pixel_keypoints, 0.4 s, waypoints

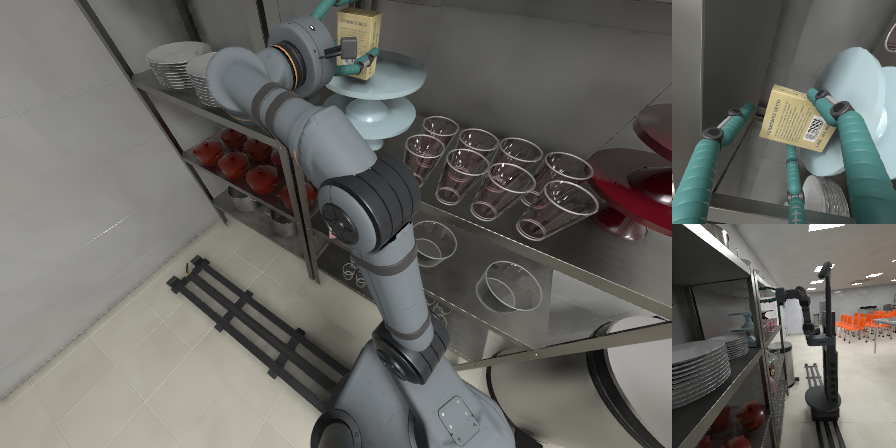R 38 -385 457, 56 -67 49, 72 68 12, 92. Base. Camera 1602, 0 -59 -81

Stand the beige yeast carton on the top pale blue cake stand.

R498231564512177557546235554
